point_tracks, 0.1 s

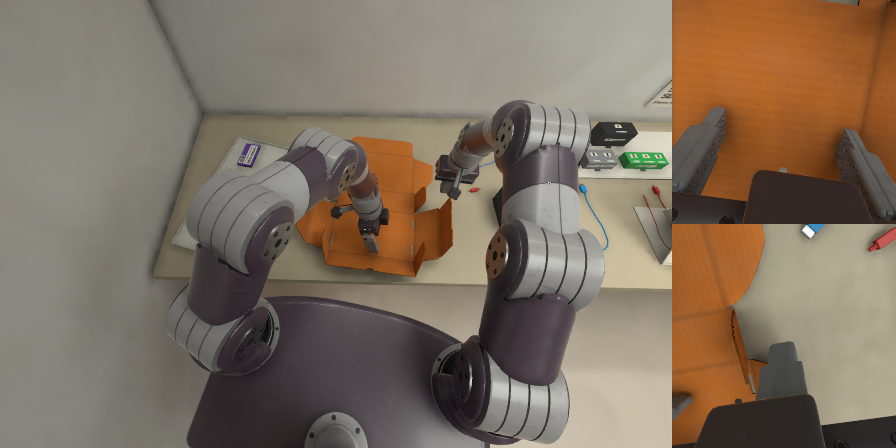R 306 -104 878, 2 34 94, 99 13 -7, 0. L 117 28 908, 25 51 82, -21 86 -47, 93. Base. Camera 827, 0 -48 -88
0: (458.9, 163.8, 0.766)
1: (440.2, 185.6, 0.879)
2: (447.4, 186.5, 0.878)
10: (368.6, 210.1, 0.810)
11: (372.2, 250.1, 0.881)
12: (378.2, 216.2, 0.935)
base: (0.000, 0.000, 0.000)

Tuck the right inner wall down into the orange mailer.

0: (457.7, 162.7, 0.765)
1: (439.2, 184.3, 0.878)
2: (446.4, 185.1, 0.877)
10: (368.1, 211.8, 0.815)
11: (371.7, 251.8, 0.885)
12: (377.7, 217.8, 0.940)
